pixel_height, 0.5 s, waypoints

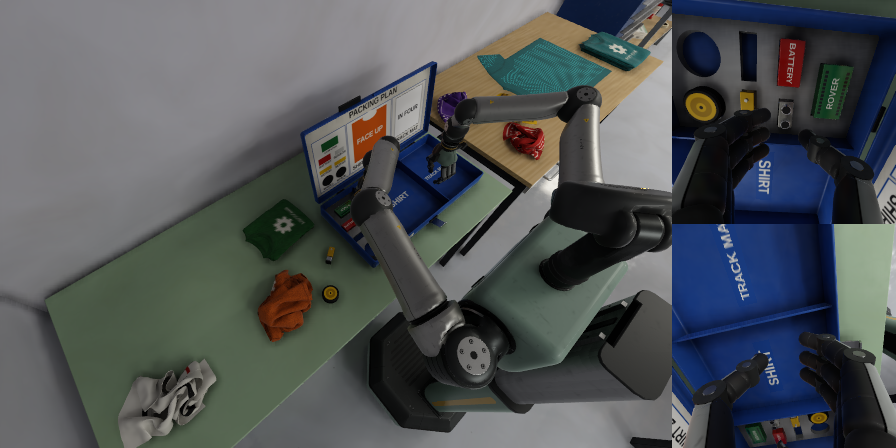R 419 904 791, 1 100 -1, 53 -1 -85, 34, tips 0 -27 145, 23 25 147, 0 25 147, -23 25 147. L 142 952 676, 0 100 0, -66 0 75, 31, tips 0 25 145, 23 -23 147, 0 -24 147, -23 -24 146. Base. Camera 1053, 2 85 52, 100 -3 0

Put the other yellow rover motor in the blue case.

R435173150500500500499t500500500i500500500m500499500r500499500 L342230102501450500510t500505500i500495500m500495500r500495500 B500500500
